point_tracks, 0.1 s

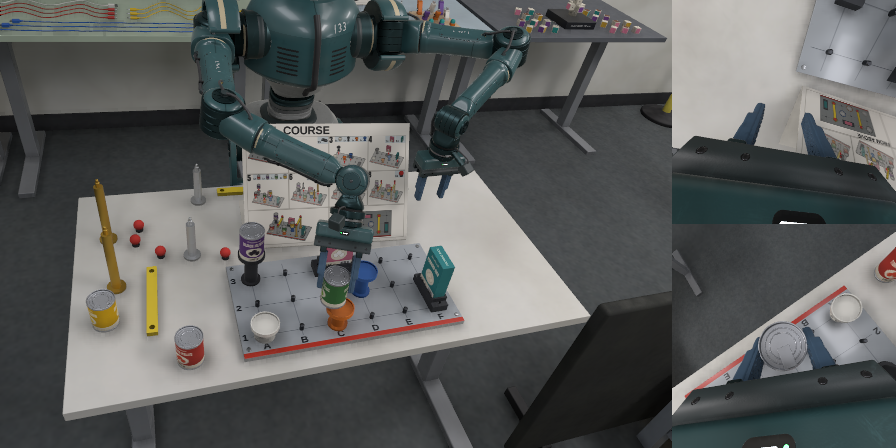R 0 120 1075, -16 98 12, -99 -16 0, 52. L 236 -76 1356, -12 75 65, -95 11 -31, 52. Base. Camera 934, 12 -75 -65
0: (344.8, 224.1, 1.060)
1: (352.5, 285.9, 1.075)
2: (317.1, 280.0, 1.074)
10: (440.6, 153.0, 1.277)
11: (415.6, 194.0, 1.345)
12: (441.3, 191.3, 1.367)
base: (0.000, 0.000, 0.000)

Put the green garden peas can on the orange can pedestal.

0: (351.6, 228.2, 1.076)
1: (356.3, 288.6, 1.090)
2: (328.1, 284.1, 1.090)
10: (440.6, 153.0, 1.277)
11: (415.6, 194.0, 1.345)
12: (441.2, 191.3, 1.367)
